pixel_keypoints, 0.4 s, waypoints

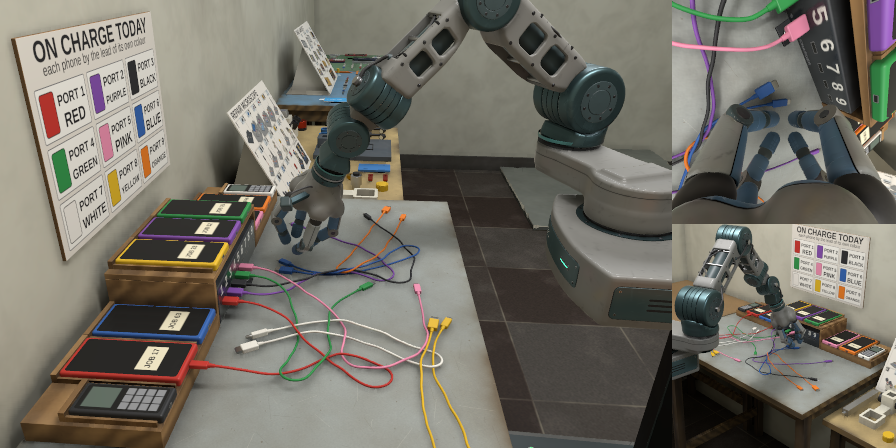R -73 29 1070, -36 70 62, -9 -68 72, 24, tips 0 -22 158, 21 0 158, 0 22 158, -22 0 158. Base. Camera 530, 0 -91 -42

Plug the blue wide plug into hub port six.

R462466506443547505444520509t500500500i499500500m500500500r500500500 B500500500
